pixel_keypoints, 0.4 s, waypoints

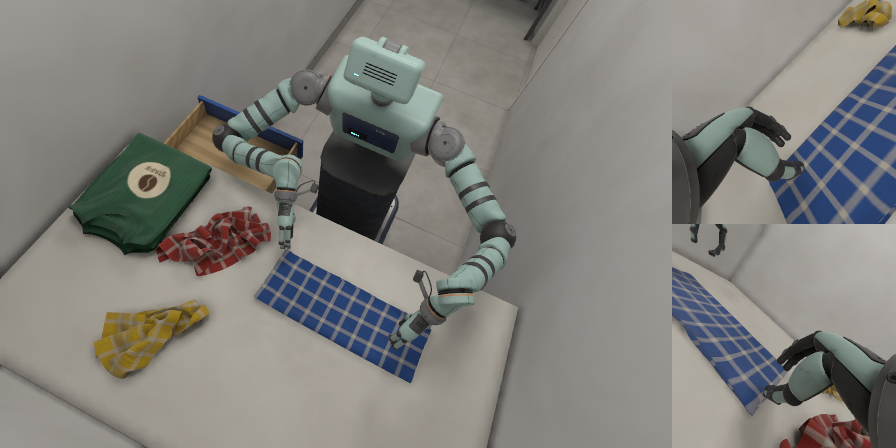R -137 48 1083, -1 80 60, -13 60 -79, 33, tips 13 16 104, 18 63 105, 4 62 105. L 156 272 950, -24 34 91, 59 -69 42, 33, tips 13 -17 105, 18 -62 105, 3 -62 105. Base. Camera 1898, 10 -44 -89

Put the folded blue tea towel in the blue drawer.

R477502451476528473481555477t500500500i500500500m500500500 L542649514540650511520666516t500502500i500500500m500499500 B500500500
